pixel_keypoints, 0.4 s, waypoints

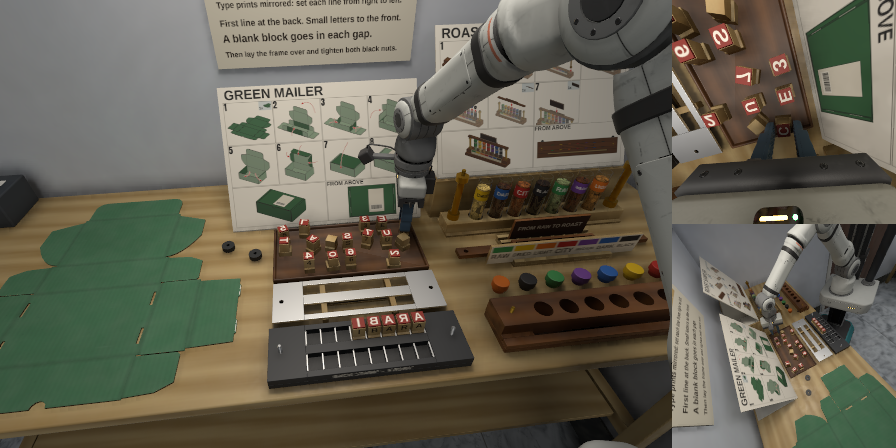R 143 -8 759, 1 77 64, 10 -63 77, 26. Base. Camera 521, -1 -77 -63

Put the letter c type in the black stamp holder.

R574425509568509508567489508 B500500500
